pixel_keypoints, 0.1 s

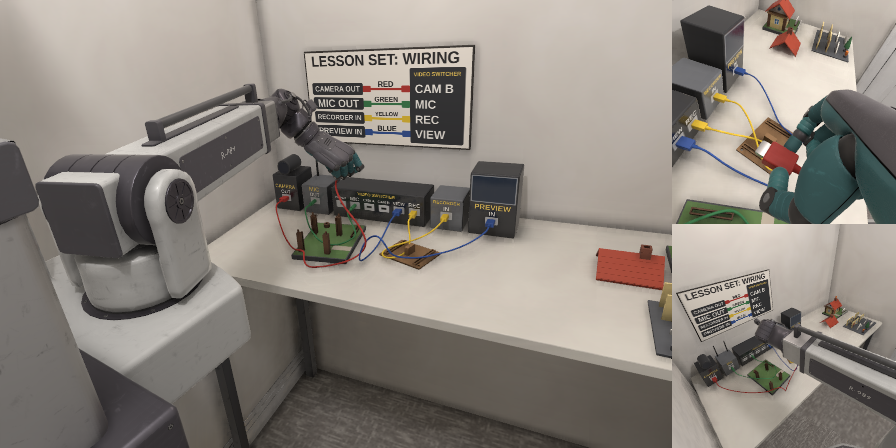R 26 -117 1151, 25 65 72, 85 21 -48, 0, tips 18 32 105, 18 62 104, 7 32 70, -8 29 64, -17 31 57. Base. Camera 596, -8 -90 -43

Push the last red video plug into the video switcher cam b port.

R505389526513443524517444528t502516490i503485491m500500501r500501499l501500501 B500500500
